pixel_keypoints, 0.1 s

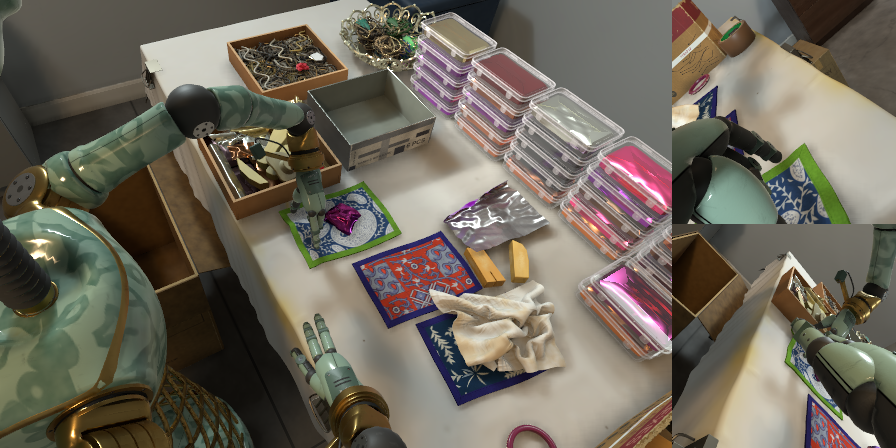R -9 220 617, -5 45 89, -30 -86 42, 25, tips 47 87 62, 22 121 81, 4 129 86. L -59 4 858, -18 65 73, -50 -70 50, 57, tips 13 8 104, 13 -87 104, 5 -37 63. Camera 1476, 6 -60 -79

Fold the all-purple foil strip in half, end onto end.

R497716500497761501488716498t499500500i500500500m500500501 L478434501460483500478523503t500500500i500500500m500500500
